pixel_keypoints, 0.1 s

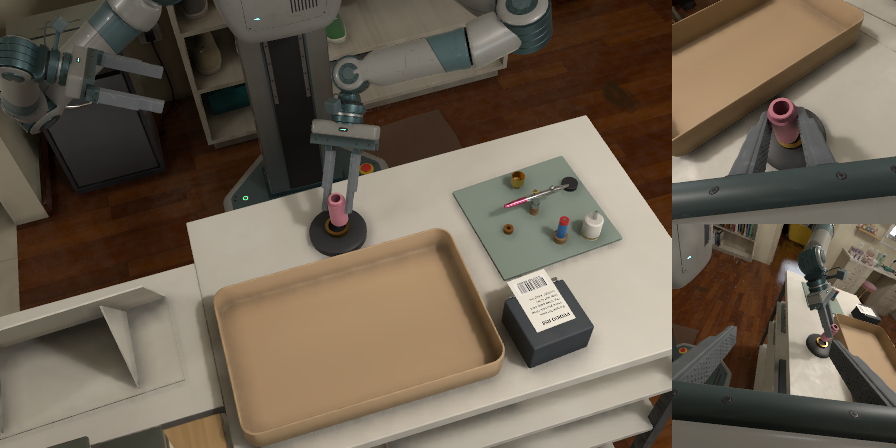R -352 -267 1536, 93 15 34, 18 62 -77, 128. L 3 -36 1558, -11 98 14, -97 -14 21, 34. Base. Camera 2189, -8 -60 -80

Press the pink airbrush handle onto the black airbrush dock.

R258277500 L504386508487474502509477504 B500500500
